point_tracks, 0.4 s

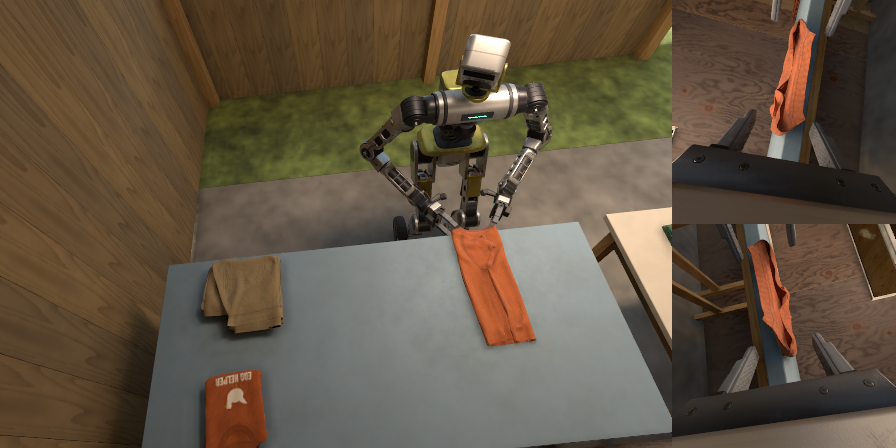R 474 24 1612, 61 65 -44, -6 -52 -85, 75. L 638 8 1610, -47 77 -43, 6 52 85, 75. Base. Camera 1426, -6 -52 -85
0: (430.1, 210.2, 1.666)
1: (449.1, 234.7, 1.653)
2: (453.4, 222.9, 1.572)
10: (500.0, 203.0, 1.662)
11: (488.3, 230.8, 1.651)
12: (494.7, 218.9, 1.570)
base: (0.000, 0.000, 0.000)

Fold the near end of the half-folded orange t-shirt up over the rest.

0: (430.1, 210.1, 1.666)
1: (450.7, 230.2, 1.621)
2: (451.6, 227.7, 1.604)
10: (500.0, 202.9, 1.662)
11: (490.8, 226.2, 1.619)
12: (492.1, 223.7, 1.602)
